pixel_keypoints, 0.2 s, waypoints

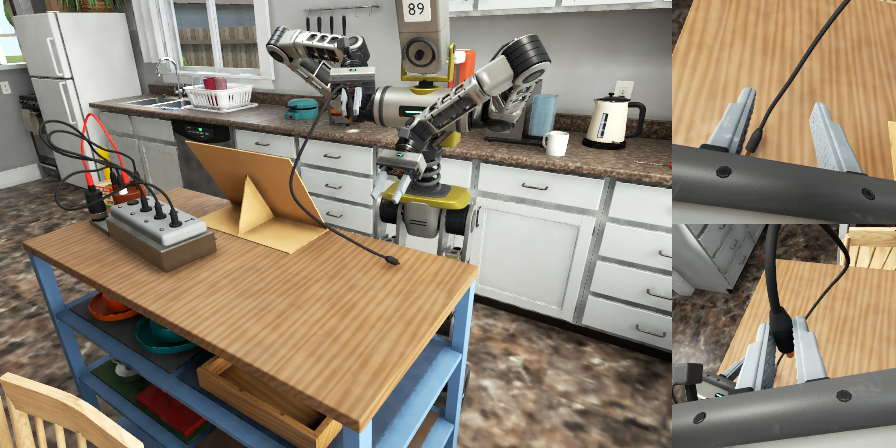R 33 -272 1032, -9 85 -51, -99 -2 15, 17. L 121 -69 1064, -44 84 -31, -80 -21 57, 49. Base. Camera 1471, -3 -91 -41

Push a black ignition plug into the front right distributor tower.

R516254487517303486508304483 L559423532528473525551481527
